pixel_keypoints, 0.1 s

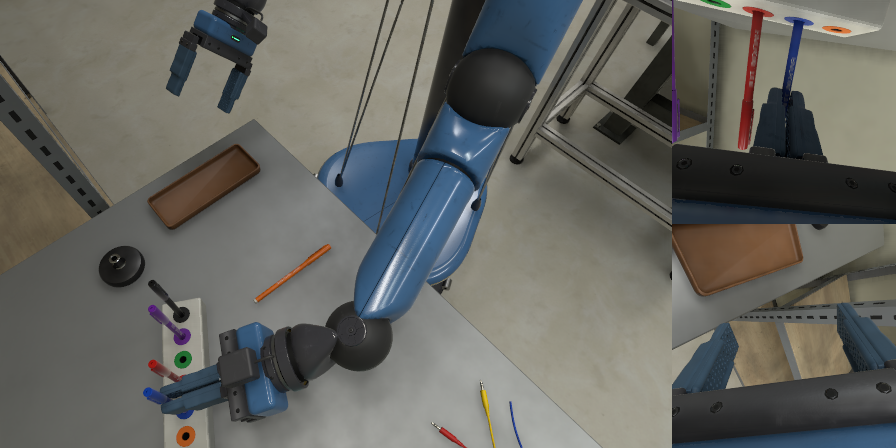R -226 -216 749, -45 86 25, -57 -6 -82, 94. L -183 201 512, -93 35 10, 26 84 -48, 7. Camera 651, 0 -50 -87

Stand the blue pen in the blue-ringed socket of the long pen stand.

R394205500 L436709509343773512342743507
